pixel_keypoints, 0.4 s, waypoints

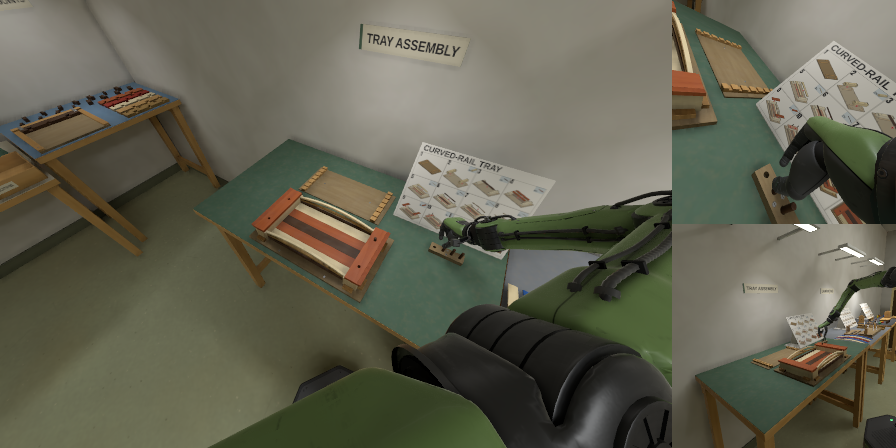R 371 59 774, 0 59 80, -4 -80 59, 8, tips 15 30 124, 15 63 126, 6 43 74, -10 40 66. Base. Head -23 52. Camera 723, 0 -62 -78

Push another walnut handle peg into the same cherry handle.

R627494504612528509610522500t500500500i499500500m500500500r500500500 B500500500
